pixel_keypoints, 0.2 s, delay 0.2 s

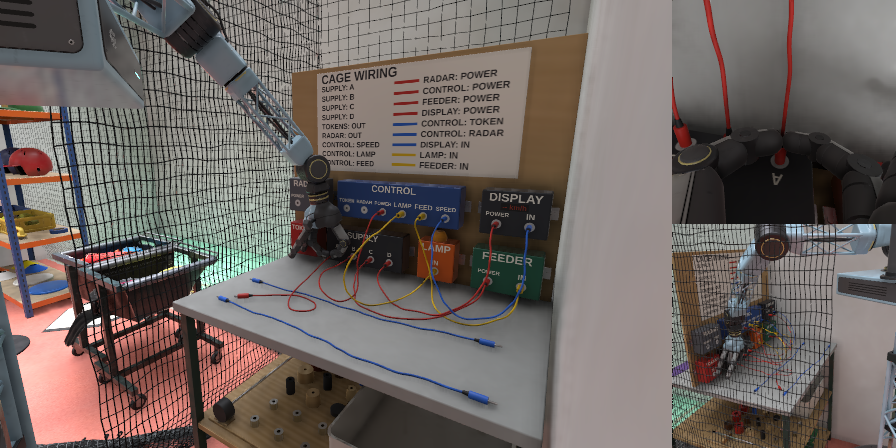R -17 100 1115, 18 94 28, -86 2 50, 0, tips 0 -14 159, 30 126 156, 0 8 161, -30 122 159. Base. Camera 390, 0 -98 -22

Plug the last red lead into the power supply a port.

R484491491496545488487545495t500494498i500499501m500510499r500503499 B500500500
